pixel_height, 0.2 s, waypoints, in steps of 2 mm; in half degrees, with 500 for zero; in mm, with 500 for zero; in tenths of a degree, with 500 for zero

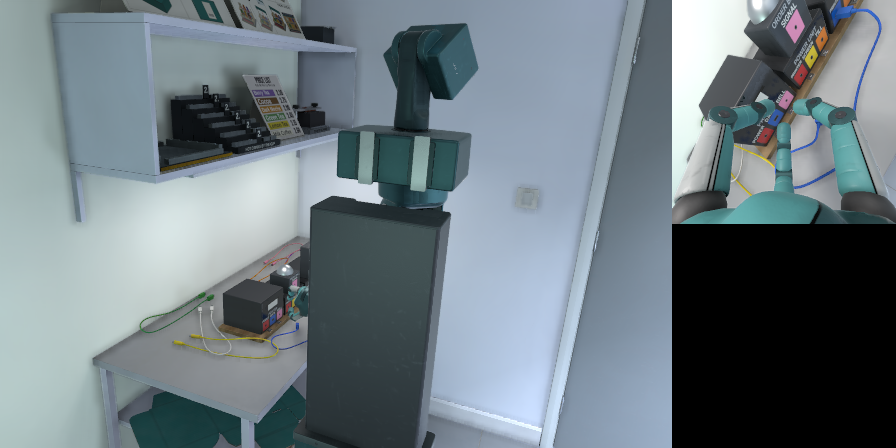R -107 722 1431, -49 46 74, 54 83 -16, 26, tips 0 -22 153, 19 11 153, -18 11 152. Base. Camera 1671, 1 30 95, 100 -4 0

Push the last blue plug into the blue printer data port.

R295302474495503503499t500500500i500500500m500500500
